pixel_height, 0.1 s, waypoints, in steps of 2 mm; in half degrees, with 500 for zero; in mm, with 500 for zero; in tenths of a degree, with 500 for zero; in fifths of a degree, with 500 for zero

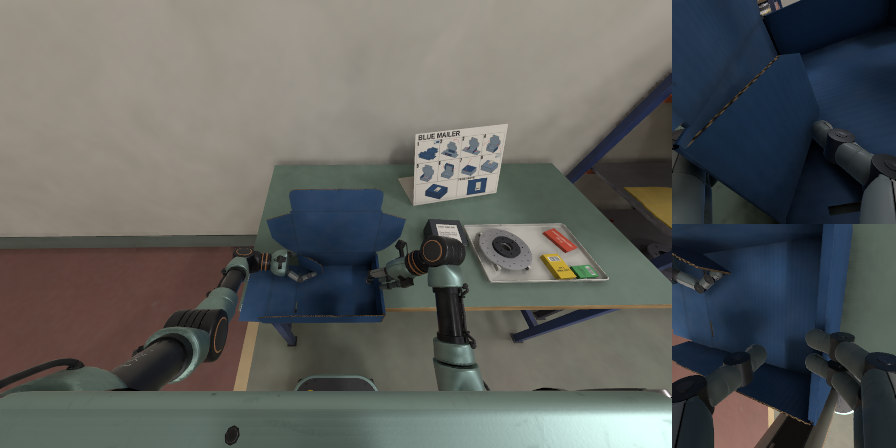R 120 628 281, -49 87 9, 87 49 7, 32, tips 0 -23 145, 12 26 147, -12 26 148. L -81 719 385, 96 27 7, -3 38 -92, 41, tips 0 31 145, 12 -27 147, -12 -26 147. Base. Head 0 52. Camera 1544, 0 78 62, 100 0 0

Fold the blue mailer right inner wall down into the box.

R376277461511485503479t500512496i500488497m500487496 L312264411501500501504t500503501i500499500m500497500 B500500500 E499500
